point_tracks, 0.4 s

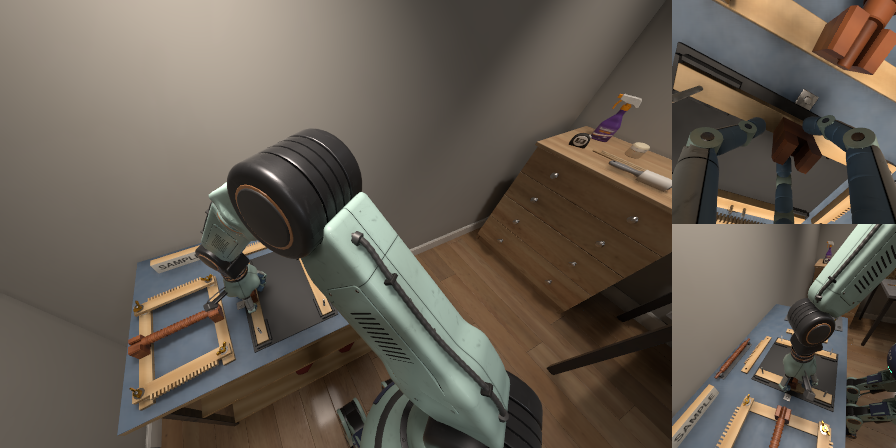R -249 214 700, -2 64 77, -41 -71 57, 46, tips 0 -31 147, 27 16 147, -27 16 147. Base. Camera 710, 0 -67 -74
0: (238.6, 276.7, 0.607)
1: (252.9, 305.7, 0.681)
2: (248.2, 285.8, 0.719)
3: (0.000, -0.031, 0.147)
4: (0.027, 0.016, 0.147)
5: (-0.027, 0.016, 0.147)
base: (0.000, 0.000, 0.000)

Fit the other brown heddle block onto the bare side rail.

0: (237.7, 267.5, 0.584)
1: (252.8, 298.5, 0.657)
2: (247.4, 278.5, 0.695)
3: (0.000, -0.030, 0.147)
5: (-0.028, 0.016, 0.147)
